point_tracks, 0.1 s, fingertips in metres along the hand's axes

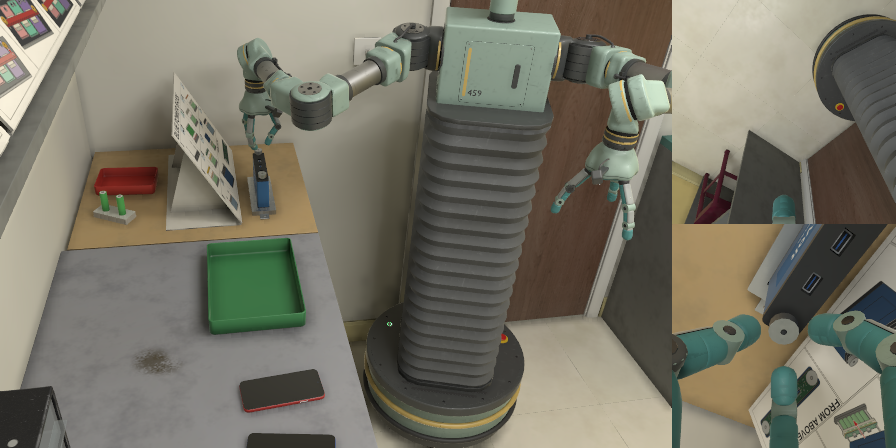R -214 -228 1786, -3 84 55, -97 10 -20, 34, tips 0 -25 147, 22 13 147, -22 13 147. L 525 -25 1303, -3 84 55, -99 -11 11, 142, tips 0 82 147, 71 -41 147, -71 -41 147. Base. Camera 929, 3 -84 -54
0: (255.8, 98.8, 1.720)
1: (267.1, 139.3, 1.792)
2: (247.4, 140.6, 1.781)
3 thumb: (0.000, -0.025, 0.147)
4 index: (0.022, 0.013, 0.147)
5 middle: (-0.022, 0.013, 0.147)
10: (613.1, 157.0, 1.237)
11: (555.7, 206.1, 1.311)
12: (639.2, 214.8, 1.294)
13 thumb: (0.000, 0.082, 0.147)
14 index: (0.071, -0.041, 0.147)
15 middle: (-0.071, -0.041, 0.147)
base: (0.000, 0.000, 0.000)

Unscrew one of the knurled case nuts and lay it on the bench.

0: (255.7, 101.5, 1.725)
1: (266.4, 144.0, 1.784)
2: (248.2, 140.8, 1.797)
10: (613.2, 157.1, 1.237)
11: (555.7, 206.2, 1.311)
12: (639.2, 215.0, 1.294)
